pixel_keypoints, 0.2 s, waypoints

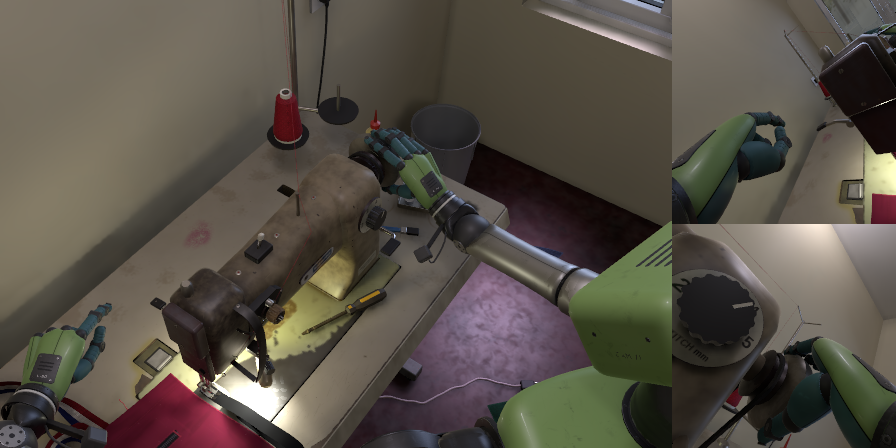R 83 -114 1368, -65 -33 69, -26 -75 -61, 96, tips 14 -12 123, 22 106 124, 4 109 124, -12 103 121, -28 101 104. L -367 188 1085, 8 5 100, -10 99 -4, 0, tips 33 -78 95, 29 -110 121, 6 -40 64, -10 -37 59, -22 -37 54. Camera 1908, 1 -65 -76

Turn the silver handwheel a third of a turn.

R586435501546441499534371501t506539504i495482503m501487502r500500500l500501499 L221700501257693501259674501t500499500m500500500r500501500l500500501
